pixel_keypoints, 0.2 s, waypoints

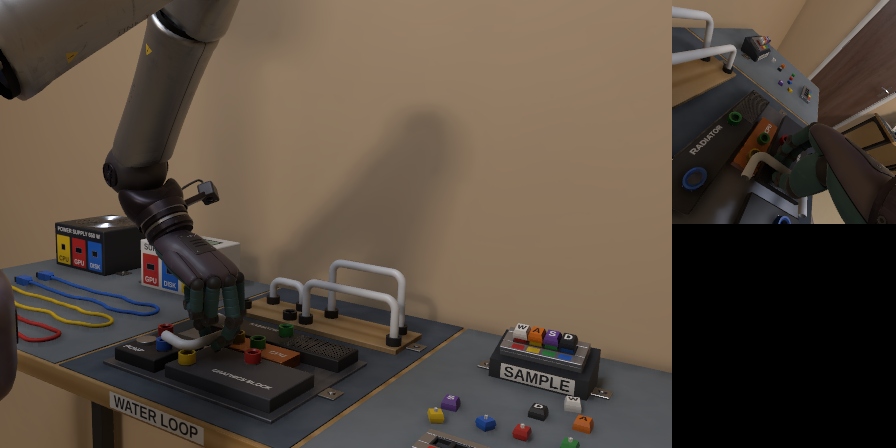R -150 141 813, 1 99 15, 84 7 -53, 9, tips 15 33 125, 24 57 125, 6 56 126, -10 41 58, -22 41 53. Camera 328, 4 -98 -17

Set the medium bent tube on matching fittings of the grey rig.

R377530502368667505391675499t500495500i500505500m500505500r500500500l500500500
